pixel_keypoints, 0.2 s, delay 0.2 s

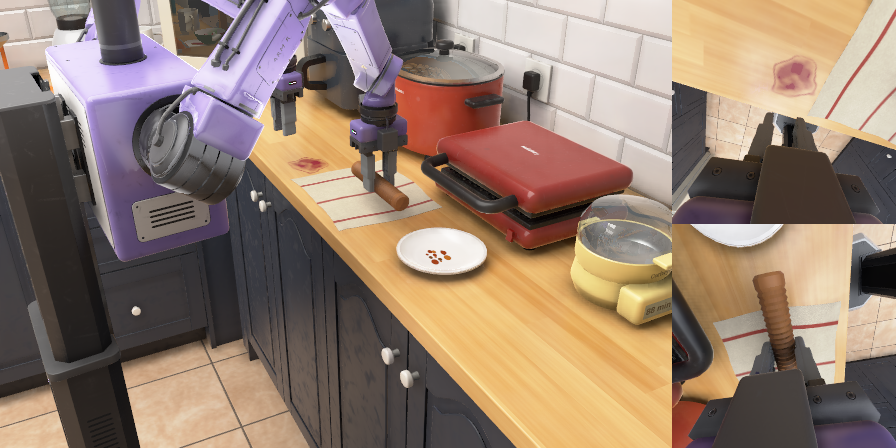R 81 -79 1288, 3 88 47, -91 22 -34, 31. L -111 -209 1470, 3 88 47, 55 38 -75, 30. Base. Camera 606, -3 -88 -47

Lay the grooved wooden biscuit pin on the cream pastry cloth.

R525331543535415540516421543 L444272500454359500442349500 B500500500
